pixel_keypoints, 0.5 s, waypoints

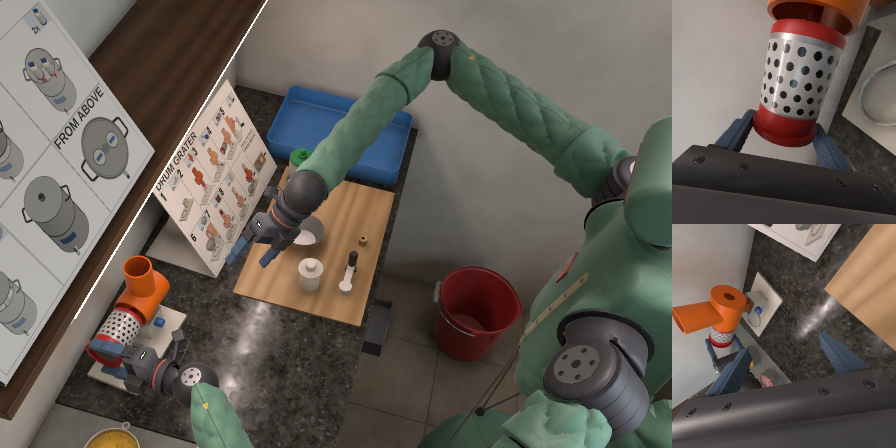R -191 79 1485, -61 70 38, 59 9 80, 95. L -465 265 1361, -94 -22 25, 3 69 72, 77. Camera 1389, 10 -65 -76

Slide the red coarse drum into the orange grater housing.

L321717503274708500263674507
